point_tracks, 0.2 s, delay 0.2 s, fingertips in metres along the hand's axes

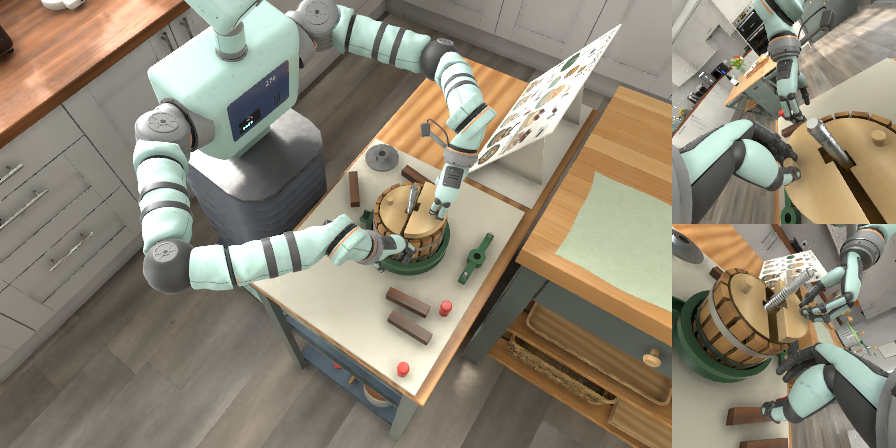R 119 82 964, 16 58 80, 90 -41 12, 38, tips 13 14 105, 20 65 106, 5 64 105. L 212 -33 965, -3 48 88, 23 -85 47, 6, tips 13 -28 104, 20 -46 106, 5 -48 105. Base. Camera 1016, -6 -51 -86
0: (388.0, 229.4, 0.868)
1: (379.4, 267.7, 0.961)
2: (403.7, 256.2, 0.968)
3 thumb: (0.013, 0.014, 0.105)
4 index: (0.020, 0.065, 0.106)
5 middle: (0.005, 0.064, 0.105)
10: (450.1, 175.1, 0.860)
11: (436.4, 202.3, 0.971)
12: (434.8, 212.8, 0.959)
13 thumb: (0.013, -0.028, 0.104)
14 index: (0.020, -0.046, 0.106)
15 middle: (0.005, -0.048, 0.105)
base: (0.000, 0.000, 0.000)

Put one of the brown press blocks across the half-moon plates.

0: (388.1, 245.5, 0.895)
1: (384.2, 285.3, 0.980)
2: (403.3, 268.2, 0.996)
10: (450.4, 175.0, 0.860)
11: (436.4, 203.5, 0.970)
12: (435.2, 211.4, 0.960)
13 thumb: (0.014, -0.038, 0.101)
14 index: (0.019, -0.041, 0.104)
15 middle: (0.005, -0.043, 0.103)
